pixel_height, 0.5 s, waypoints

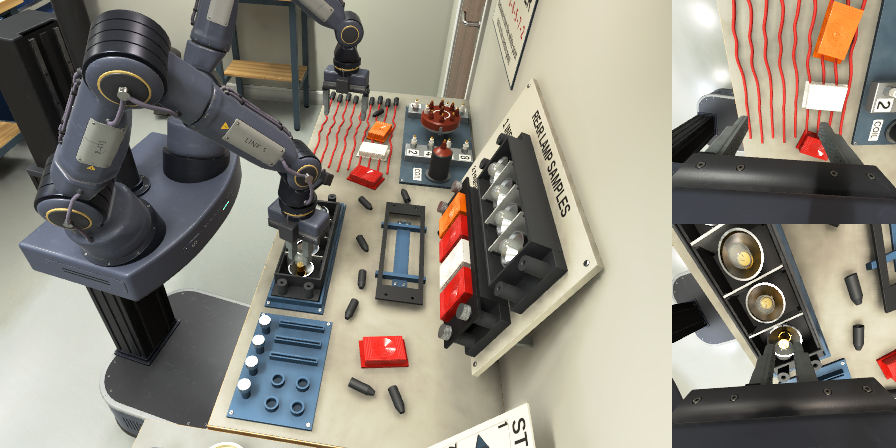R -58 695 671, 0 100 0, 87 0 -49, 23. L 38 644 1163, 0 100 -1, 96 0 -26, 92. Base. Camera 773, 1 67 74, 100 -2 0

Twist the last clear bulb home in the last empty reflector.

R300258069500500499495 L344112129 B500500500
